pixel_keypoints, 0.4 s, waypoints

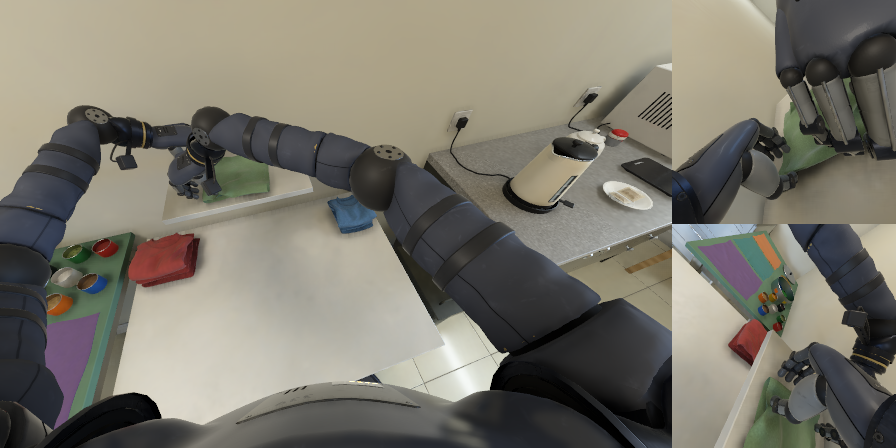R -334 -80 567, -9 31 94, -98 14 -14, 29, tips 15 25 124, 21 69 125, 4 69 125, -12 69 122, -28 72 109. L -374 -181 643, 11 32 94, -85 53 -8, 29, tips 15 -25 124, 21 -69 126, 4 -69 125, -12 -69 121, -28 -71 109. Base. Camera 761, 0 -60 -80

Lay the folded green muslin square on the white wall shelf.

R328386399373435419347437418t500500500i500500500m500500500r500500500l500500500 L315338413344400425363383431t500501500i500500500m500501500r500500500l500500500 B500500500
